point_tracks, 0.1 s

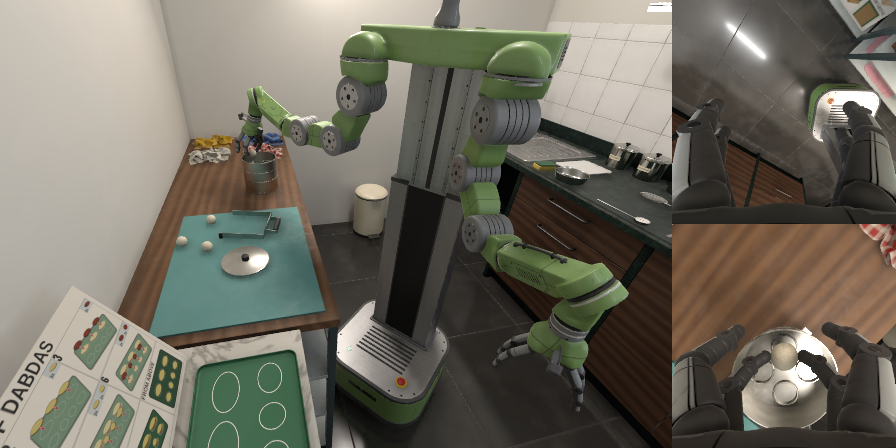R -396 -343 1488, -30 68 67, 57 -43 70, 85, tips 18 -51 146, 18 50 147, -18 24 148, -18 -24 148. L 419 321 680, -3 84 54, -79 -35 50, 126, tips 18 74 147, 18 -74 147, -18 -74 147, -18 74 147. Base. Camera 708, 3 -84 -54
0: (252.1, 125.2, 1.408)
1: (239.7, 151.5, 1.451)
2: (257.1, 145.2, 1.525)
3: (0.018, -0.051, 0.146)
4: (0.018, 0.050, 0.147)
5: (-0.018, 0.024, 0.148)
6: (-0.018, -0.024, 0.148)
10: (557.8, 339.0, 0.615)
11: (498.4, 356.7, 0.717)
12: (575.3, 397.5, 0.644)
13: (0.018, 0.074, 0.147)
14: (0.018, -0.074, 0.147)
15: (-0.018, -0.074, 0.147)
16: (-0.018, 0.074, 0.147)
base: (0.000, 0.000, 0.000)

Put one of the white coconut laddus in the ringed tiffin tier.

0: (252.7, 131.0, 1.422)
1: (240.4, 156.8, 1.465)
2: (257.6, 150.3, 1.539)
3: (0.019, -0.051, 0.146)
4: (0.018, 0.051, 0.147)
5: (-0.018, 0.022, 0.147)
6: (-0.018, -0.022, 0.147)
10: (557.9, 339.1, 0.615)
11: (498.4, 356.7, 0.717)
12: (575.3, 397.5, 0.644)
